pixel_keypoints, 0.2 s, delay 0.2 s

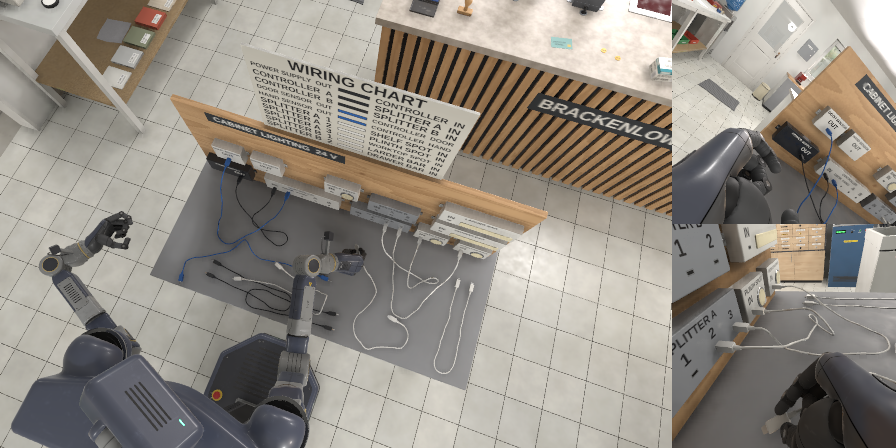R 74 87 1400, 25 -33 91, 92 37 -12, 0, tips 2 39 121, 16 56 124, 7 45 63, -10 43 56, -22 42 51. L -631 23 1277, 99 4 14, 1 95 -31, 25, tips 16 -19 107, 17 -74 108, 6 -44 74, -10 -40 66, -21 -39 60. Base. Camera 1402, 0 -31 -95

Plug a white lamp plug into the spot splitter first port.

R511564520516542518521545518t510522492i504480491m500500500r500500500l501499501 L257507500297520500299499500t500500500i500500500m500500500r500500499l500500499 B500500500
